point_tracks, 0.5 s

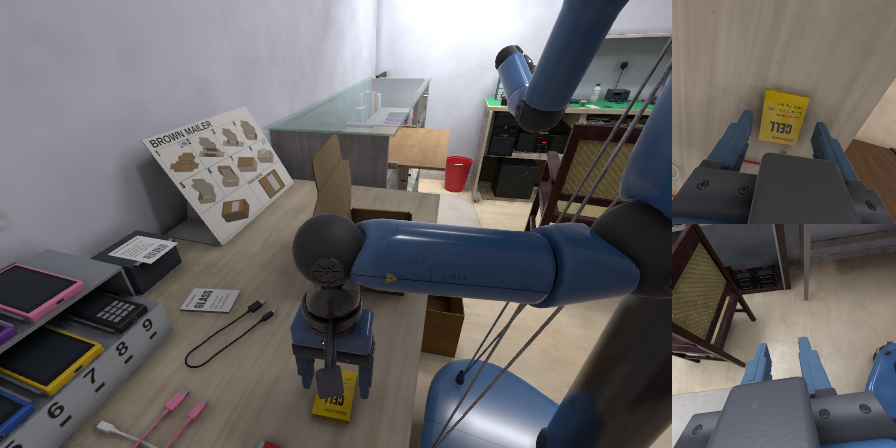R 707 -373 994, 78 60 14, -23 50 -83, 34. L 0 218 438, 3 86 51, 98 7 -19, 70. Base. Camera 1266, -3 -86 -51
0: (531.1, 80.6, 0.978)
1: (554.4, 104.3, 1.017)
2: (560.5, 107.4, 0.972)
10: (331.9, 318.3, 0.376)
11: (367.5, 384.0, 0.429)
12: (304.4, 373.2, 0.446)
base: (0.000, 0.000, 0.000)

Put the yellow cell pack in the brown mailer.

0: (531.2, 80.6, 0.978)
1: (554.5, 104.3, 1.017)
2: (560.6, 107.4, 0.972)
10: (332.8, 330.5, 0.390)
11: (358.7, 391.5, 0.445)
12: (313.8, 383.4, 0.457)
